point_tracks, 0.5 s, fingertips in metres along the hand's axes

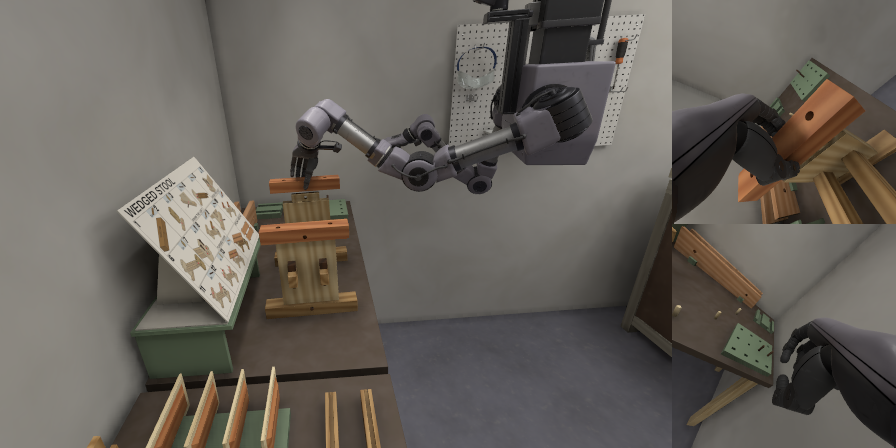R 209 -259 1512, -21 79 57, -96 -28 4, 8, tips 15 30 108, 22 63 110, 5 43 74, -11 40 66, -27 38 59. L -95 -132 1128, -20 89 40, 6 42 -90, 38, tips 15 -20 124, 23 -73 126, 5 -73 126, -13 -73 121, -32 -67 110. Base. Camera 1416, -5 -91 -40
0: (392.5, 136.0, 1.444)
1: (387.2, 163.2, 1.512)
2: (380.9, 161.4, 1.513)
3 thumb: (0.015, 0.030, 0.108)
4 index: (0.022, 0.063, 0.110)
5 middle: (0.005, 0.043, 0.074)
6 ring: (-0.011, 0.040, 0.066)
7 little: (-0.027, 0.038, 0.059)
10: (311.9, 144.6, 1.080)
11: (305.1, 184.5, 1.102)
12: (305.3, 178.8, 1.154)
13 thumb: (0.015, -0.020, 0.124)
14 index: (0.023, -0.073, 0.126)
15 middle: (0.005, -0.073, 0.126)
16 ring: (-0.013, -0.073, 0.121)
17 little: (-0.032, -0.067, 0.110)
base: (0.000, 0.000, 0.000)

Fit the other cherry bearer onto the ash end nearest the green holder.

0: (392.5, 136.0, 1.444)
1: (387.2, 163.2, 1.512)
2: (380.8, 161.3, 1.513)
4 index: (0.023, 0.063, 0.110)
10: (311.1, 146.9, 1.084)
11: (304.5, 185.9, 1.114)
12: (305.0, 181.5, 1.152)
13 thumb: (0.018, -0.052, 0.114)
14 index: (0.022, -0.055, 0.121)
15 middle: (0.005, -0.061, 0.122)
16 ring: (-0.013, -0.069, 0.121)
17 little: (-0.033, -0.066, 0.110)
